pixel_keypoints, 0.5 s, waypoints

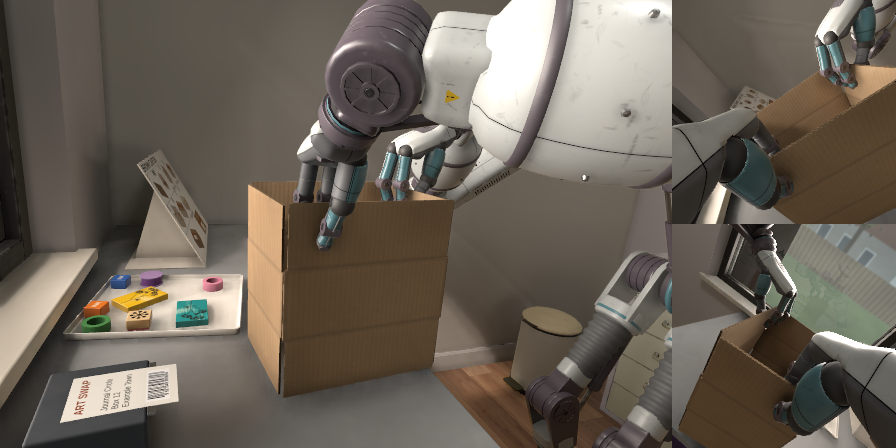R 120 -31 727, -23 96 15, -85 -12 -52, 0, tips 21 44 153, 29 63 154, 5 62 154. L -18 11 538, -15 90 41, 38 43 -82, 0, tips 21 -47 152, 29 -65 154, 6 -66 155. Base. Camera 1177, 7 -97 -25

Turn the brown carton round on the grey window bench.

R591379484579480490566477492t502521493i500488494m501493497 L480385494472522494468512496t504478492i500511496m501510494 B500500500
